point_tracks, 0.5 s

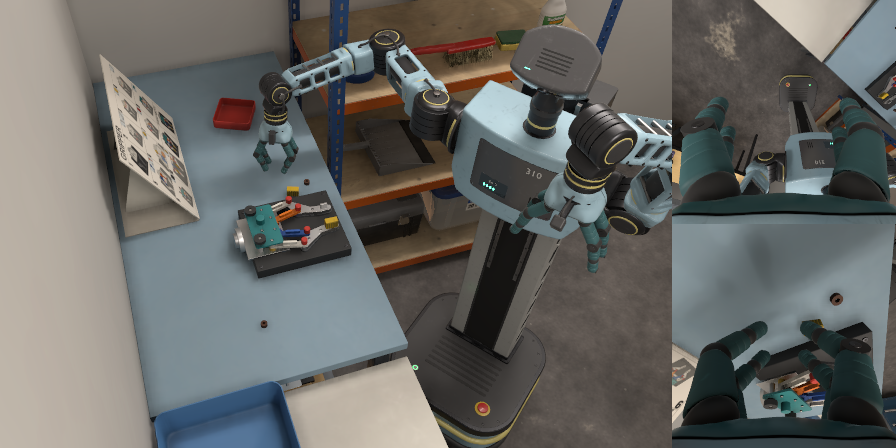R -159 -160 1833, -4 78 62, 99 13 -9, 33, tips 19 -25 132, 19 25 131, -19 25 131, -19 -24 131. L 356 23 1099, -2 65 76, -82 -45 36, 112, tips 19 66 131, 19 -66 131, -19 -66 131, -19 66 131. Base. Camera 1375, 2 -65 -76
0: (274.7, 123.7, 1.758)
1: (265.4, 161.7, 1.835)
2: (285.0, 164.1, 1.830)
3: (0.019, -0.025, 0.132)
4: (0.019, 0.025, 0.131)
5: (-0.019, 0.025, 0.131)
6: (-0.019, -0.024, 0.131)
10: (579.6, 185.7, 1.007)
11: (520.1, 219.0, 1.123)
12: (597.0, 256.8, 1.075)
13: (0.019, 0.066, 0.131)
14: (0.019, -0.066, 0.131)
15: (-0.019, -0.066, 0.131)
16: (-0.019, 0.066, 0.131)
base: (0.000, 0.000, 0.000)

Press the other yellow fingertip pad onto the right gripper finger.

0: (270.2, 126.1, 1.758)
1: (271.0, 169.8, 1.819)
2: (287.9, 159.8, 1.845)
3: (0.019, -0.027, 0.132)
4: (0.019, 0.027, 0.131)
5: (-0.019, 0.027, 0.131)
6: (-0.019, -0.026, 0.131)
10: (579.4, 185.8, 1.007)
11: (520.0, 219.0, 1.123)
12: (596.9, 256.8, 1.075)
